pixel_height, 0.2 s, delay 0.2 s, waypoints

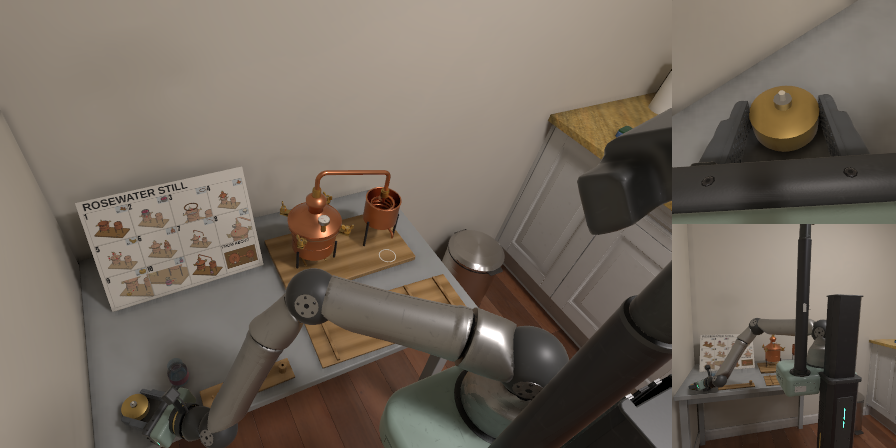R -357 1017 409, -89 34 30, 32 0 95, 55. Base. Camera 1038, 6 70 71, 100 -9 0

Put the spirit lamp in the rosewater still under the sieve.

R136406023499500499490 B500500500
